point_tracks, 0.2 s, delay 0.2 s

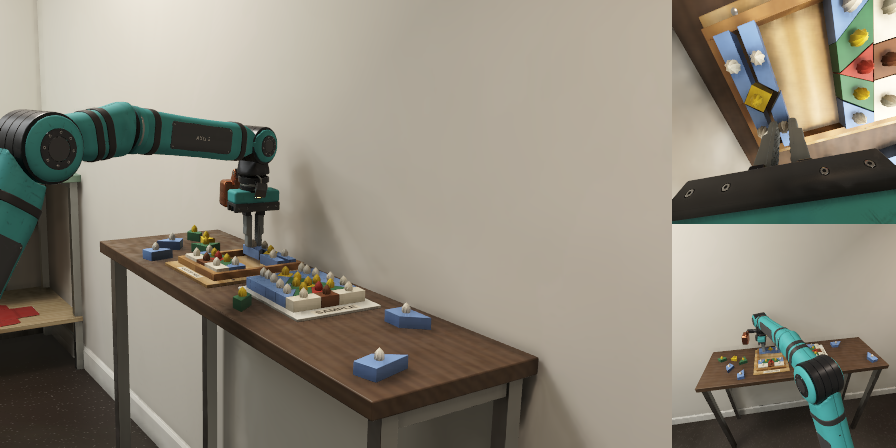R -192 39 1802, -3 98 19, -86 7 -50, 14. Camera 437, 3 -98 -19
0: (252.8, 188.7, 1.779)
1: (258.9, 239.4, 1.811)
2: (245.5, 240.6, 1.794)

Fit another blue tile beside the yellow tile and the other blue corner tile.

0: (253.4, 191.5, 1.784)
1: (258.1, 242.1, 1.814)
2: (247.6, 243.0, 1.801)
